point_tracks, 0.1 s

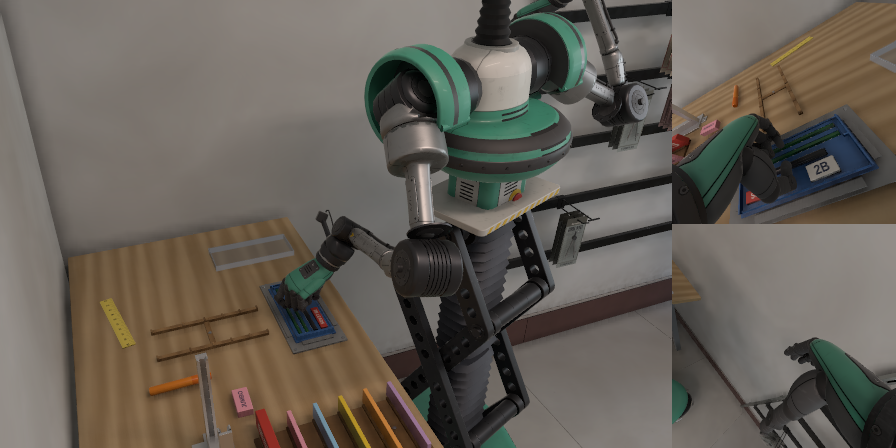R 479 -445 1609, -1 87 50, -68 -37 63, 96, tips 15 -12 123, 21 106 124, 4 106 125, -13 107 122, -28 104 102. L -85 184 1433, -8 77 63, 90 -22 38, 11, tips 17 -29 107, 17 -67 109, 7 -44 69, -10 -41 61, -22 -40 56. Base. Camera 901, 1 -87 -50
0: (531.2, -1.5, 1.549)
1: (543.9, 52.3, 1.572)
2: (504.2, 43.4, 1.646)
3: (0.015, -0.012, 0.123)
4: (0.021, 0.106, 0.124)
5: (0.004, 0.106, 0.125)
6: (-0.013, 0.107, 0.122)
7: (-0.028, 0.104, 0.102)
10: (299.9, 265.4, 1.358)
11: (304.0, 302.4, 1.439)
12: (291.3, 306.1, 1.427)
13: (0.017, -0.029, 0.107)
14: (0.017, -0.067, 0.109)
15: (0.007, -0.044, 0.069)
16: (-0.010, -0.041, 0.061)
17: (-0.022, -0.040, 0.056)
base: (0.000, 0.000, 0.000)

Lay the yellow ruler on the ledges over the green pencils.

0: (531.0, -1.6, 1.549)
1: (543.7, 52.2, 1.572)
2: (504.1, 43.4, 1.646)
10: (277.4, 257.9, 1.343)
11: (285.5, 294.4, 1.429)
12: (266.4, 300.1, 1.410)
13: (0.016, -0.019, 0.107)
14: (0.016, -0.077, 0.107)
15: (0.007, -0.044, 0.073)
16: (-0.010, -0.040, 0.065)
17: (-0.022, -0.041, 0.057)
